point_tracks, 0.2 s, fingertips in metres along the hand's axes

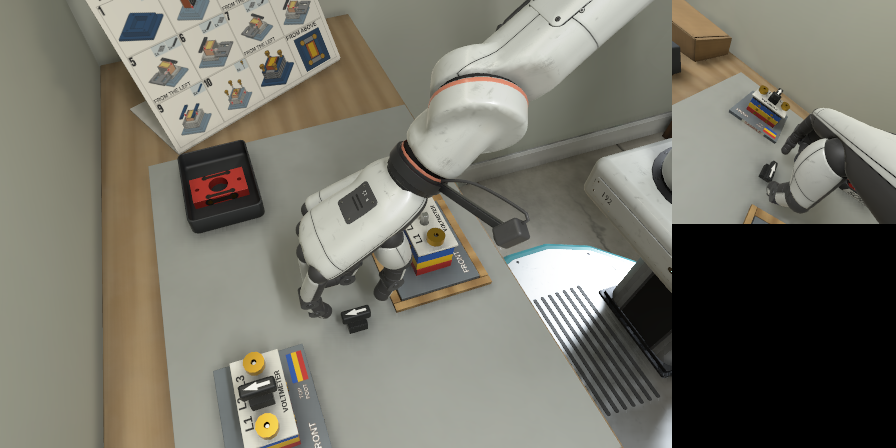R 22 95 614, 5 61 79, -95 27 -15, 35, tips 21 27 176, 21 106 178, 9 62 105, -14 57 94, -30 56 85. Camera 1426, -5 -61 -79
0: (349.7, 243.7, 0.519)
1: (372.3, 291.4, 0.619)
2: (331.3, 303.9, 0.610)
3 thumb: (0.021, 0.027, 0.176)
4 index: (0.021, 0.106, 0.178)
5 middle: (0.009, 0.062, 0.105)
6 ring: (-0.014, 0.057, 0.094)
7 little: (-0.030, 0.056, 0.085)

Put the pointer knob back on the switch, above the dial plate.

0: (350.6, 250.1, 0.528)
1: (372.8, 296.2, 0.627)
2: (332.4, 308.3, 0.620)
3 thumb: (0.020, 0.027, 0.176)
4 index: (0.021, 0.105, 0.178)
5 middle: (0.009, 0.061, 0.105)
6 ring: (-0.014, 0.057, 0.093)
